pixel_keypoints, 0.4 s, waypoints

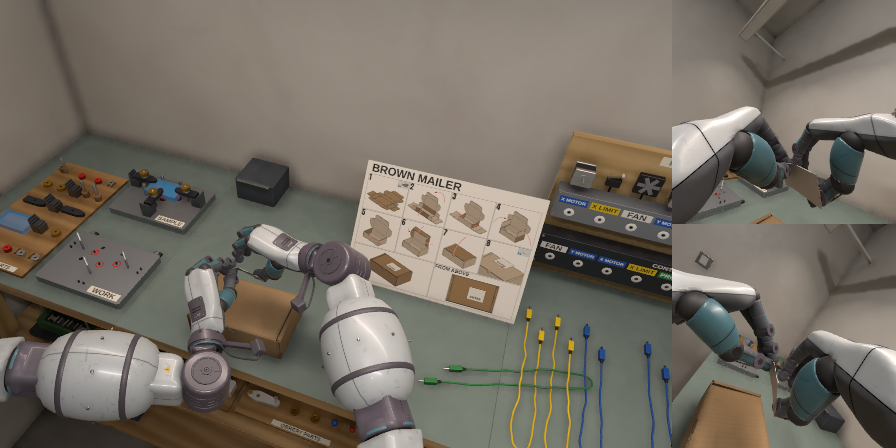R -180 84 1131, -47 37 80, -65 -76 -2, 30, tips 21 33 153, 30 83 154, 6 83 155. L -215 92 1081, 22 -31 93, 53 83 16, 0, tips 19 -51 152, 26 -64 155, 6 -59 153. Base. Camera 1009, 3 -74 -68

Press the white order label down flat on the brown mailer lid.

R438537512425580511408550511t500500500i500500500m500500500 L376642555402608549397596550t504482493i503519492m500503498 B500500500
